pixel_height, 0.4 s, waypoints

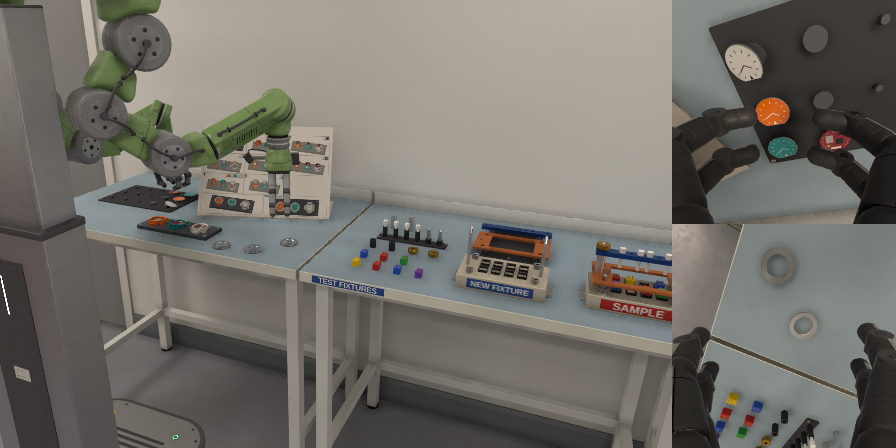R -144 476 1413, 0 100 0, -9 0 100, 126, tips 18 -74 147, 18 74 147, -18 74 147, -18 -74 147. L -536 559 1796, 8 99 8, -78 1 62, 42, tips 18 29 131, 18 -29 131, -18 -29 130, -18 29 131. Base. Camera 612, 0 36 93, 100 -1 0

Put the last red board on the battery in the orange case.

R279201135 L177182043509507494499t500500500i500500500m500499500r500501500 B500500500
